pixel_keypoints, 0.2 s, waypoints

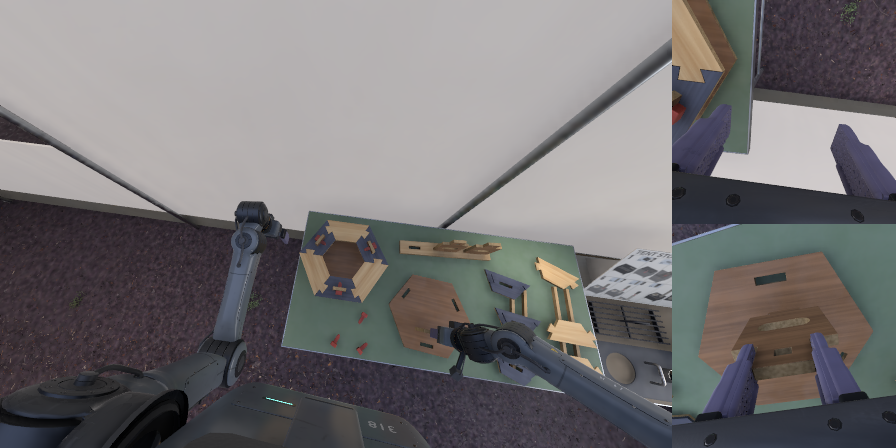R 356 373 751, 0 36 93, -98 -20 8, 49. L -230 46 813, 0 36 93, -98 -18 7, 94. Base. Camera 1788, 0 -36 -93

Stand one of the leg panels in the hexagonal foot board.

R625694490614687493597680491 L426500500421513500451522500 B500500500
